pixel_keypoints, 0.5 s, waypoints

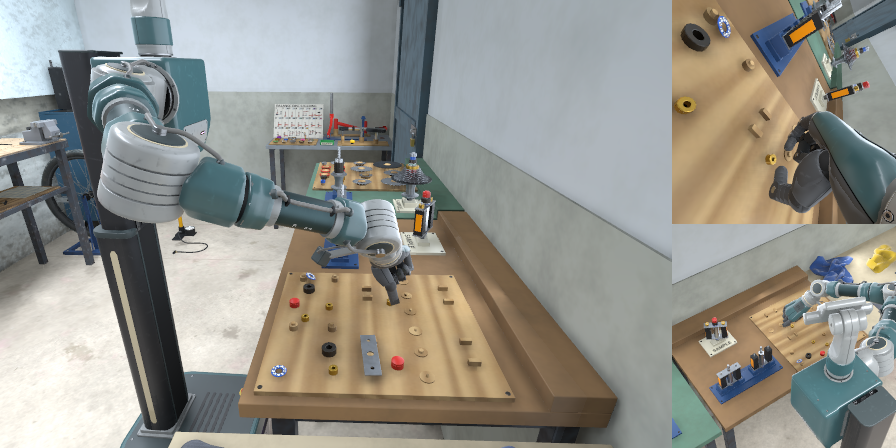R 115 142 757, 34 87 35, 2 -38 92, 12, tips 17 28 106, 18 66 107, 6 43 74, -10 40 66, -22 39 60. Base. Camera 440, 1 -92 -38

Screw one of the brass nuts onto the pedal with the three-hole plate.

R538544511557627507555610514t500500500i500500500m499500500r500500500l500500500 B500500500
